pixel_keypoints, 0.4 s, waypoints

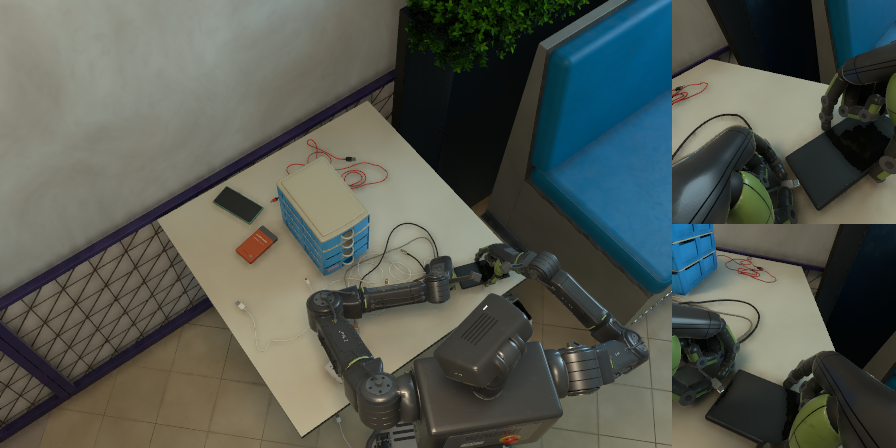R 423 132 1994, -39 55 74, -28 -83 48, 46, tips 18 4 124, 15 85 125, 7 45 63, -10 43 56, -22 42 51. L 334 158 1995, 36 44 82, 9 86 -50, 1, tips 16 -34 107, 18 -56 109, 7 -46 62, -10 -43 56, -22 -42 51. Base. Camera 1812, -2 -50 -86

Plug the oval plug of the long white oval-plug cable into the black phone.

R668535502648580503642557500t499522499i501479498m500500501r500500499l501500500 L603556502615582503613576501t501494497i501506496m500500500r500500500l500500500 B500500500
